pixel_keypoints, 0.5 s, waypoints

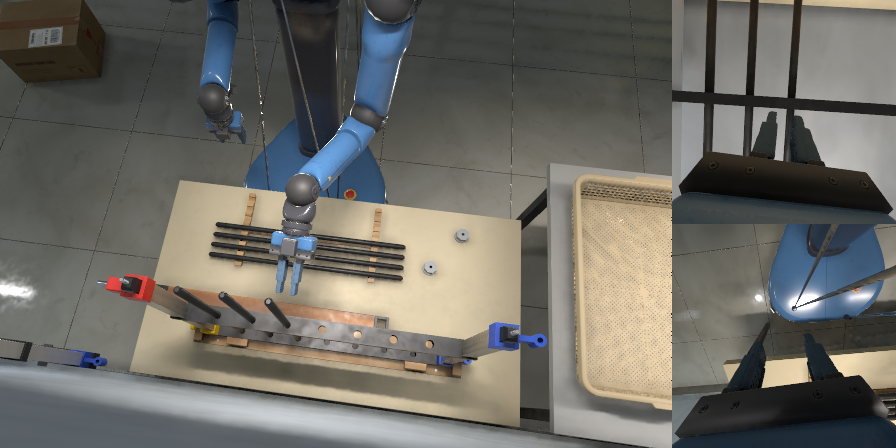R -311 -261 1449, 2 27 96, 100 4 -4, 54. L -110 145 1082, -16 99 5, 97 16 -19, 22. Base. Camera 2010, -2 -33 -94

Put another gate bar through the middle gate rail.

R387341500 L458503560454572591443561602 B500500500
